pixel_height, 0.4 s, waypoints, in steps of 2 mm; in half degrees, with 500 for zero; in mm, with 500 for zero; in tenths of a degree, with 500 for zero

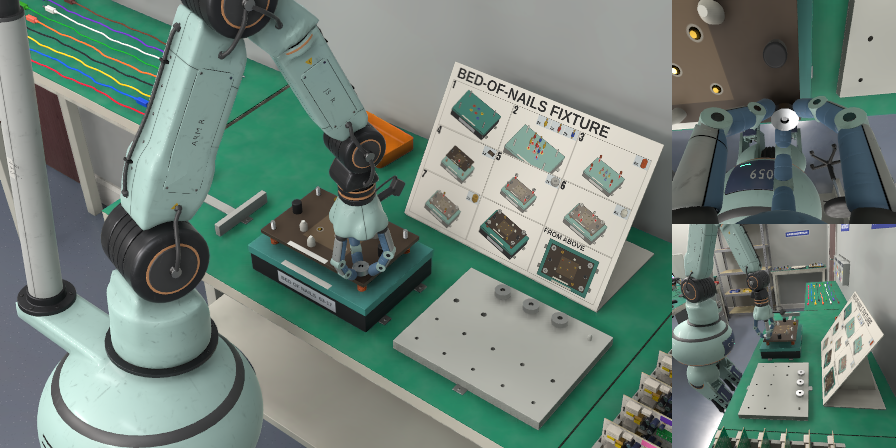R -20 1171 1295, 0 100 0, 24 0 -97, 22, tips 0 -19 147, 17 9 146, -17 9 146. Base. Camera 2081, -3 64 77, 100 5 0

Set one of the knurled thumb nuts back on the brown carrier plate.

R360265455500610500486t500508497i493496496m507495497 B500500500
